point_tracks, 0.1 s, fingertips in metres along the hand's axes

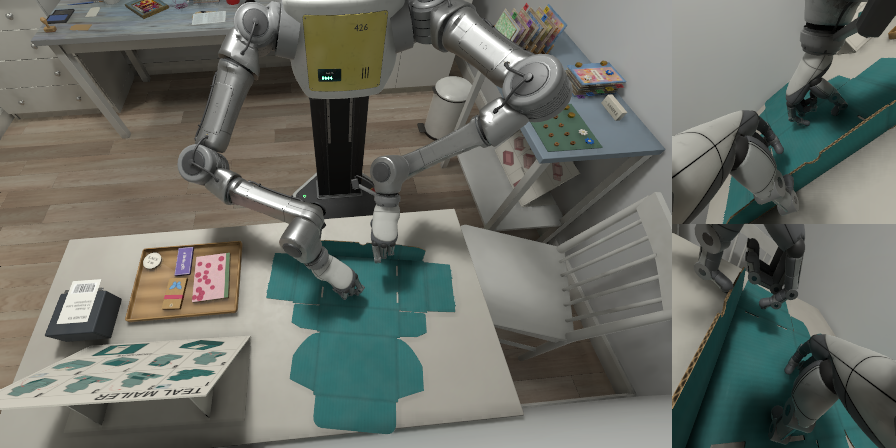R 18 177 899, 2 53 85, 87 41 -28, 33, tips 14 18 125, 17 87 127, 6 47 80, -11 43 71. L 119 74 892, 5 59 80, 8 -80 59, 21, tips 16 -25 120, 17 -78 124, 7 -47 80, -11 -43 72. Base. Camera 873, -1 -52 -86
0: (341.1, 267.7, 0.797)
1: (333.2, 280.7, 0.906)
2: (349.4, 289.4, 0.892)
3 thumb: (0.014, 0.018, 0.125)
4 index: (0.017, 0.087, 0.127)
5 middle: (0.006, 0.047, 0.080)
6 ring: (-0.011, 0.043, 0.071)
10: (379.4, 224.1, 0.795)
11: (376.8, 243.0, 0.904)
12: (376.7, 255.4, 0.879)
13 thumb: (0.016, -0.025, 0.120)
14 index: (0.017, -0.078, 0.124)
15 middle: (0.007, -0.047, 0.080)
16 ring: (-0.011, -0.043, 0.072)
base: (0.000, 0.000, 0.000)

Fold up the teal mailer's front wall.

0: (340.5, 272.1, 0.799)
1: (332.3, 284.0, 0.909)
2: (349.4, 293.3, 0.893)
3 thumb: (0.013, 0.013, 0.126)
4 index: (0.018, 0.083, 0.127)
6 ring: (-0.011, 0.043, 0.072)
10: (379.0, 227.7, 0.802)
11: (376.4, 249.3, 0.904)
12: (376.7, 256.7, 0.889)
13 thumb: (0.019, -0.042, 0.119)
14 index: (0.016, -0.080, 0.124)
16 ring: (-0.011, -0.043, 0.071)
base: (0.001, 0.000, 0.000)
